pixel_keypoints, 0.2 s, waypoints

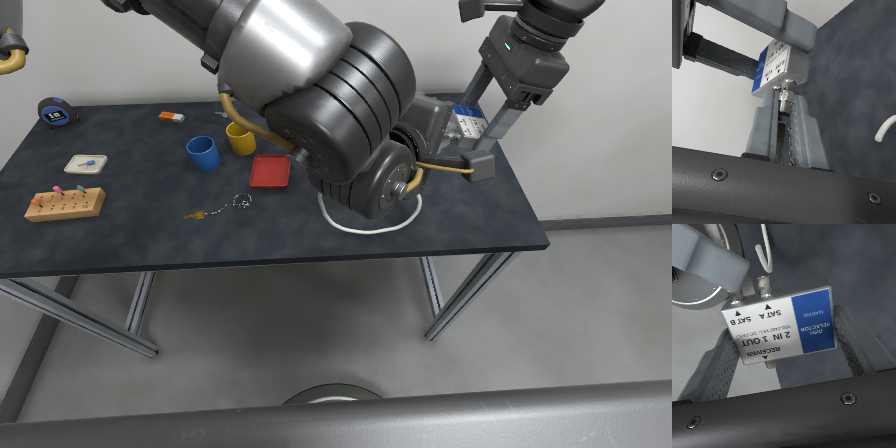R 201 -145 461, -22 57 79, -6 -82 57, 74. L 147 -123 439, 61 -36 71, -17 81 56, 10. Camera 1343, 0 -57 -82

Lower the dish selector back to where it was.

R695223501646379509628323496 L566392502600386507610344494
